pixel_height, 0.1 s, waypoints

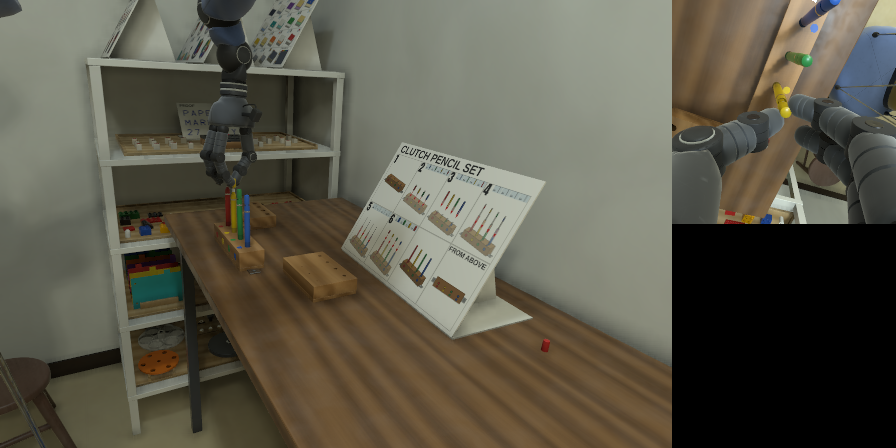R -230 234 1000, -3 99 -11, -65 -10 -75, 6, tips 0 -12 176, 15 13 179, -15 21 178. Base. Camera 412, 2 32 95, 100 -5 0

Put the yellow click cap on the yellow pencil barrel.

R230177174500500500494t500504498i500493498m500500500 B500500500
